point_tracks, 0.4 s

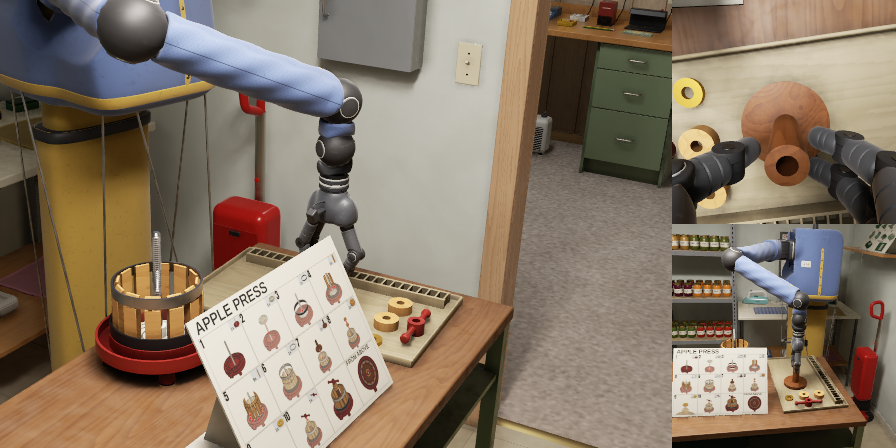R -13 92 1998, -5 92 38, -81 -26 53, 42, tips 0 -33 177, 15 31 178, -15 31 178. Camera 948, 5 -93 -37
0: (331.5, 213.8, 1.953)
1: (341.0, 271.9, 1.982)
2: (317.1, 263.4, 2.014)
3: (0.000, -0.033, 0.177)
4: (0.015, 0.031, 0.178)
5: (-0.015, 0.031, 0.178)

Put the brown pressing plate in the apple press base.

0: (331.7, 214.5, 1.953)
1: (339.5, 271.8, 1.985)
2: (319.2, 264.7, 2.013)
3: (0.000, -0.028, 0.177)
4: (0.015, 0.026, 0.178)
5: (-0.015, 0.026, 0.178)
